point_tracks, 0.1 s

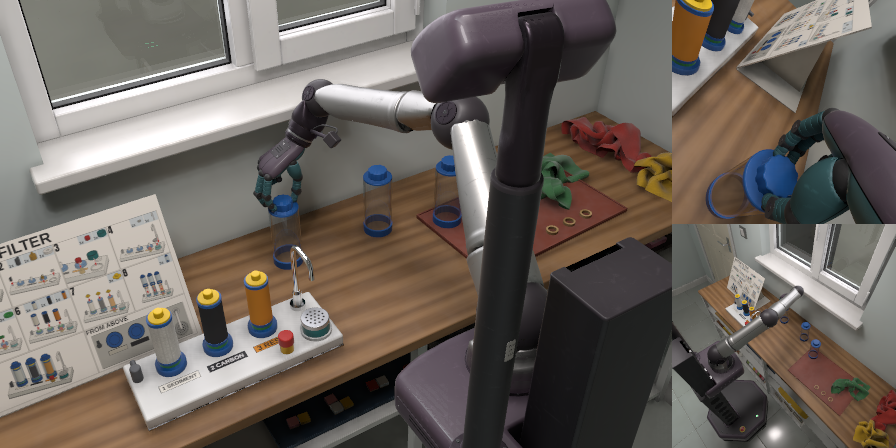R -116 -50 1555, 4 79 61, -88 32 -35, 35, tips 15 20 124, 24 70 125, 7 70 125, -9 40 59, -21 39 54. Base. Camera 1868, -4 -79 -61
0: (276.0, 152.3, 1.482)
1: (292.6, 196.0, 1.564)
2: (269.3, 203.8, 1.545)
3: (0.015, 0.020, 0.124)
4: (0.024, 0.070, 0.125)
5: (0.007, 0.070, 0.125)
6: (-0.009, 0.040, 0.059)
7: (-0.021, 0.039, 0.054)
base: (0.000, 0.000, 0.000)

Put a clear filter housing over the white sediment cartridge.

0: (275.6, 150.2, 1.477)
1: (289.2, 195.2, 1.557)
2: (272.0, 201.0, 1.542)
3: (0.015, 0.032, 0.122)
4: (0.023, 0.065, 0.124)
5: (0.007, 0.064, 0.123)
6: (-0.009, 0.040, 0.058)
7: (-0.021, 0.041, 0.053)
